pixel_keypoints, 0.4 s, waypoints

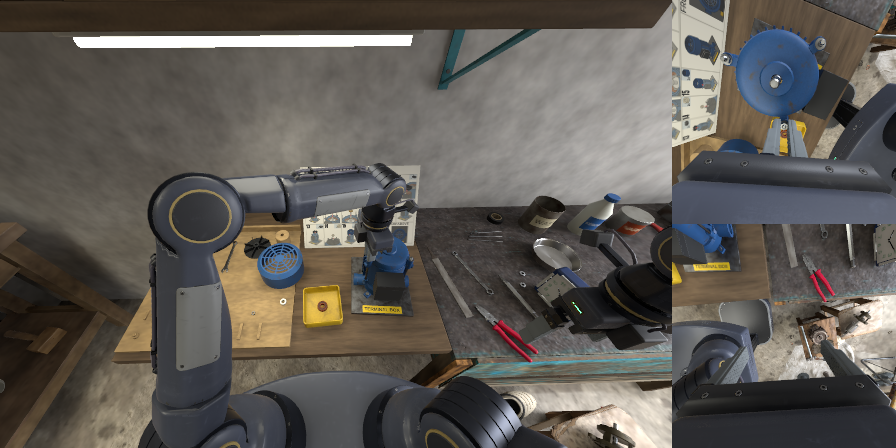R 373 182 384, 0 69 73, 100 -2 2, 104. L 89 80 613, 0 69 72, 25 70 -67, 9. Base. Camera 1576, 0 -69 -73

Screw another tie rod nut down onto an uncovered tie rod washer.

R789615500 L538498502531548508535540496 B500500500
